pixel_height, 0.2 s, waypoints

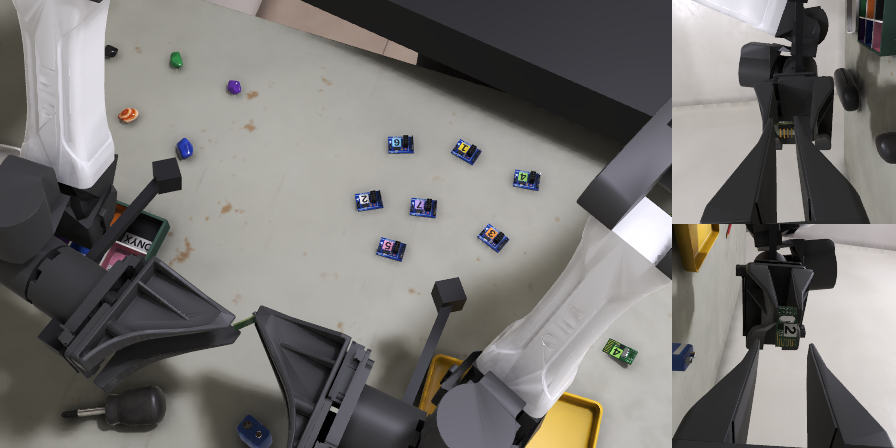R -79 733 222, 83 -5 -55, -3 -100 5, 35. L -41 733 224, -91 -6 40, -6 100 1, 14. Camera 862, 2 92 39, 100 -2 0

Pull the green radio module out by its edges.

R229320125500498501500 L272321125499502499496
